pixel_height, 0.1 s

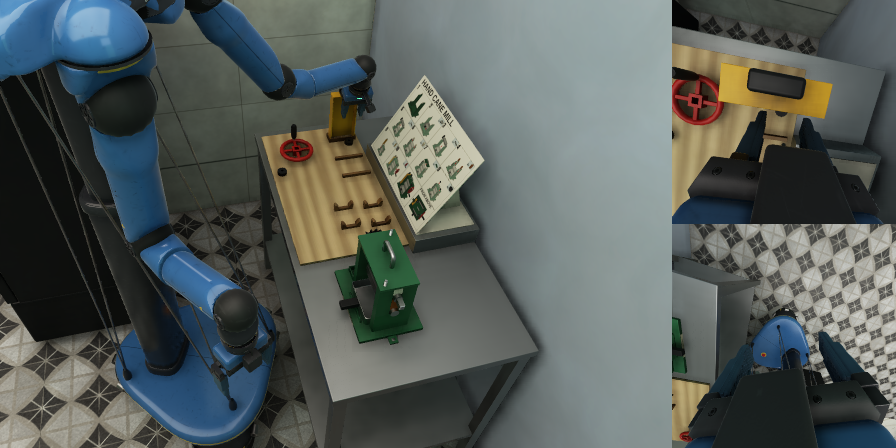R -126 1026 528, 0 100 0, -73 0 -68, 94. L 119 1100 1536, -8 95 30, 96 0 27, 48. Base. Camera 1253, 4 73 68, 100 -6 0

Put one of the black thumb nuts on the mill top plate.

R244372222 L351113148 B500500500
